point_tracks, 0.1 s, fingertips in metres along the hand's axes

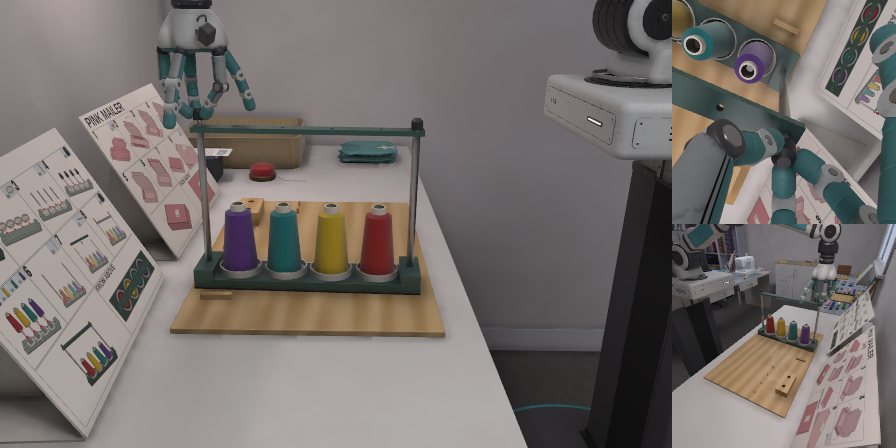R -213 -177 971, -1 94 34, -86 -19 48, 12, tips 0 -14 146, 89 -29 145, 8 11 146, -8 11 146, -90 -29 145. Base. Camera 471, 1 -94 -35
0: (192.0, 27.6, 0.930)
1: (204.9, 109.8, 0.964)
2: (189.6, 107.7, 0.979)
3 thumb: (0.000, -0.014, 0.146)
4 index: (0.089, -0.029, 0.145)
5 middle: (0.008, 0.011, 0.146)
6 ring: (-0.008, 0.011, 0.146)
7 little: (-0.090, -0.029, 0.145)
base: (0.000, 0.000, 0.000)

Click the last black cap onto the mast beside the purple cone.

0: (191.9, 30.4, 0.932)
1: (202.2, 112.0, 0.968)
2: (192.5, 110.7, 0.978)
3 thumb: (0.001, 0.006, 0.134)
4 index: (0.090, -0.029, 0.145)
5 middle: (-0.004, -0.005, 0.134)
6 ring: (0.003, -0.005, 0.133)
